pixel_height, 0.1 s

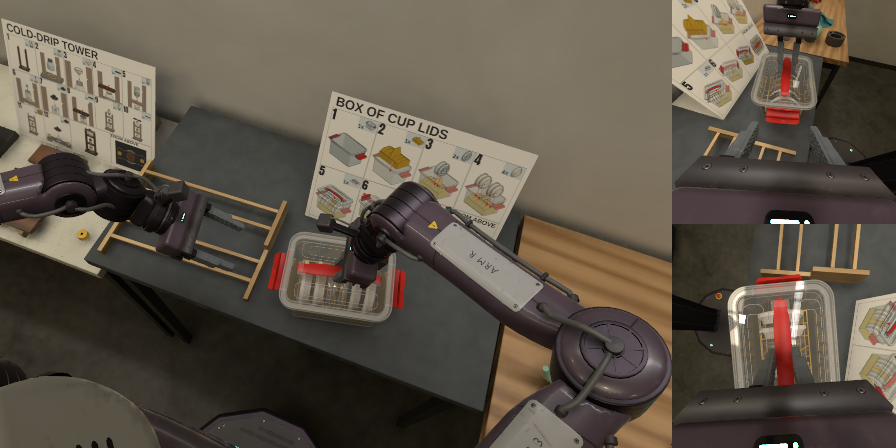R 54 804 335, -31 95 4, 13 1 99, 22. L -148 757 361, 78 62 -10, -13 0 -99, 71. Base. Camera 944, 5 88 48, 100 -6 0

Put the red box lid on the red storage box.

R340271135500500500478 L231244186500500500467 B500500500
